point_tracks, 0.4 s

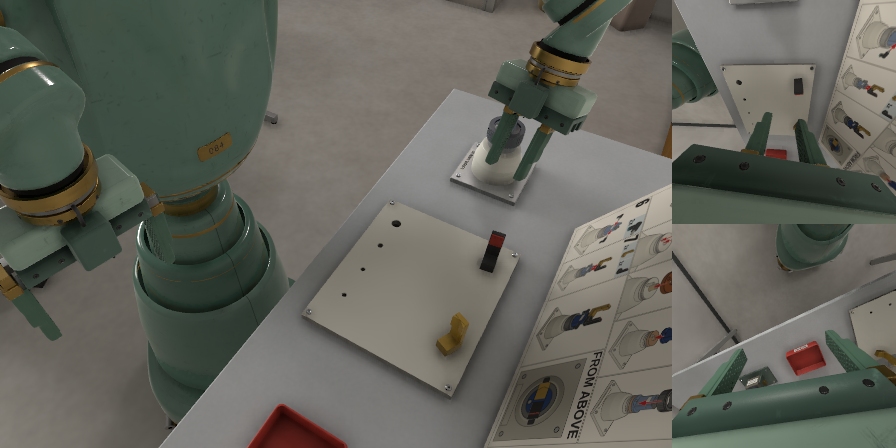R -216 59 496, 0 67 74, 70 -53 48, 110. L 230 -82 694, -24 79 56, 69 54 -48, 34. Base. Camera 635, 0 -67 -74
0: (58.9, 195.9, 0.407)
1: (41.9, 327.6, 0.465)
2: (166.7, 247.5, 0.527)
10: (549.2, 76.0, 0.627)
11: (524.6, 171.7, 0.681)
12: (490.6, 152.1, 0.707)
base: (0.000, 0.000, 0.000)

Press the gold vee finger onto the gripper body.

0: (58.7, 195.5, 0.407)
1: (41.9, 327.2, 0.465)
2: (166.6, 247.1, 0.527)
10: (523.9, 147.4, 0.576)
11: (506.1, 240.4, 0.640)
12: (471.4, 214.0, 0.670)
